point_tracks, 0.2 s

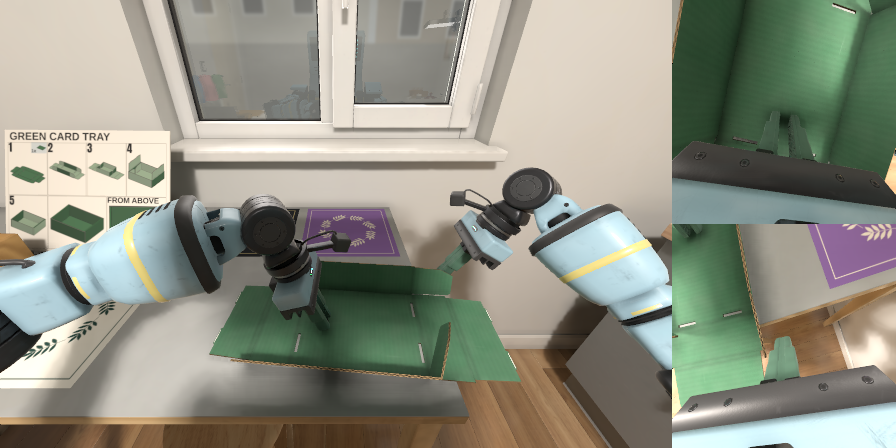R 226 96 529, -49 72 49, 9 -52 85, 0. L -23 166 452, 35 81 48, -6 53 -85, 14. Base. Head 0 31. Camera 1175, 0 -85 -52
0: (489.3, 228.2, 0.470)
1: (445.1, 272.5, 0.520)
2: (442.5, 266.0, 0.537)
10: (292.6, 267.9, 0.395)
11: (320.8, 324.8, 0.438)
12: (322.7, 308.9, 0.466)
base: (0.000, 0.000, 0.000)
head: (-0.001, 0.549)

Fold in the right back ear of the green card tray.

0: (479.3, 230.1, 0.472)
1: (436.2, 273.9, 0.523)
2: (433.9, 267.4, 0.540)
10: (293.5, 273.0, 0.402)
11: (320.6, 328.8, 0.445)
12: (322.4, 313.0, 0.473)
